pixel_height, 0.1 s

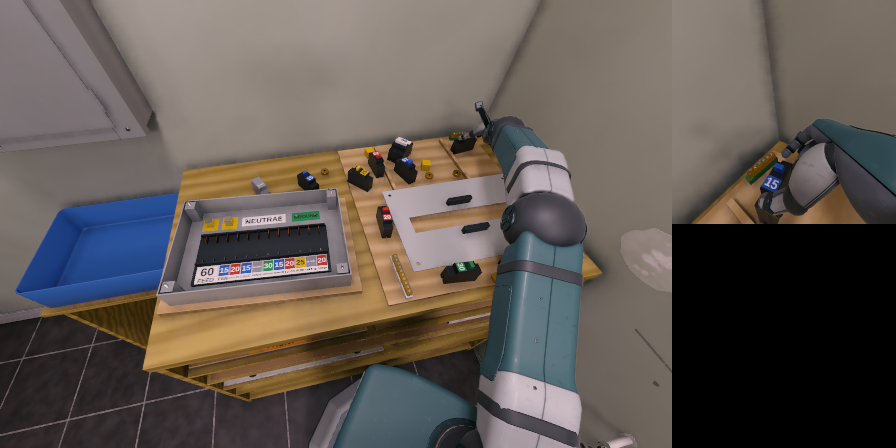R 440 521 768, -34 71 62, 88 0 48, 38, tips 15 11 124, 15 83 126, 7 44 74. Base. Head 29 53. Camera 597, 0 79 61, 100 0 0

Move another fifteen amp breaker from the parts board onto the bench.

R468135069501500500499t500500500i500499499m500500500 B500500500
